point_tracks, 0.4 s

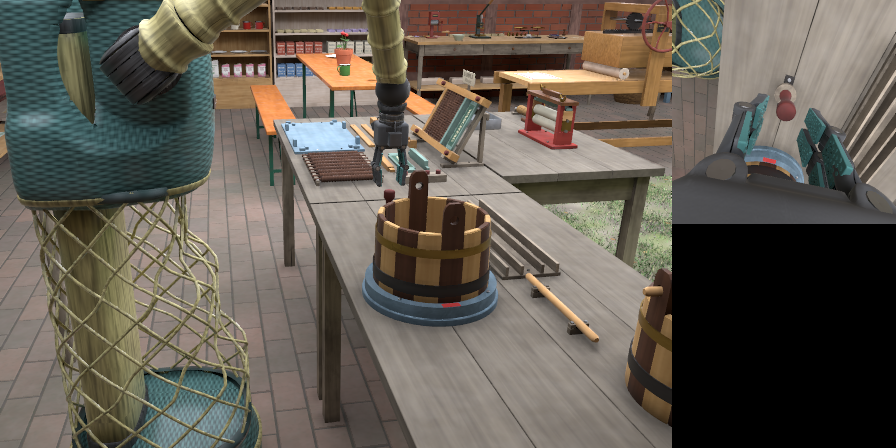R 141 -123 1685, -1 93 36, 98 -6 17, 50. Base. Camera 666, 1 -93 -36
0: (390.0, 131.6, 1.642)
1: (375.3, 176.9, 1.680)
2: (401.0, 175.8, 1.691)
base: (0.000, 0.000, 0.000)

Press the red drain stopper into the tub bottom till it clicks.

0: (390.4, 137.1, 1.650)
1: (375.7, 182.1, 1.687)
2: (401.3, 180.9, 1.699)
